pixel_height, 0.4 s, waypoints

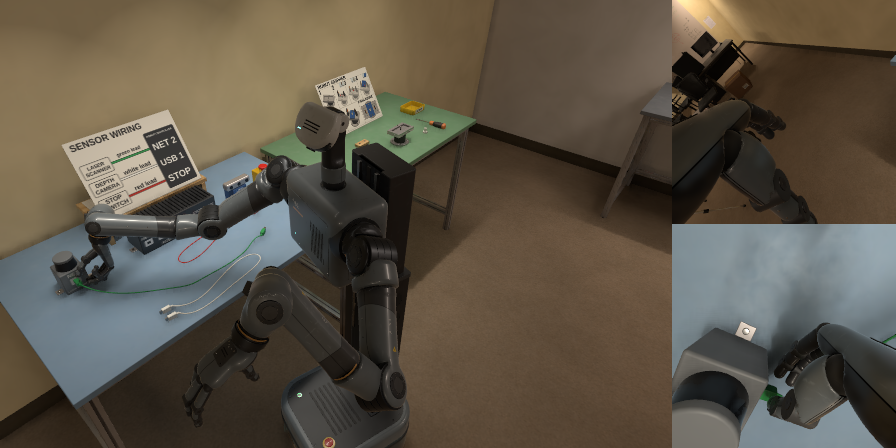R -826 1030 1086, -64 53 -55, 49 84 25, 22, tips 17 27 123, 25 66 125, 6 66 125, -13 40 67. L -208 750 485, 0 100 0, 85 0 52, 96, tips 17 13 122, 29 -106 123, 6 -107 125, -18 -107 121. Base. Camera 1091, 0 60 80, 100 0 0

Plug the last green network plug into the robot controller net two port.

R093266097509492501499t500500500i500500500m500500500r500500500 L223389342 B500500500
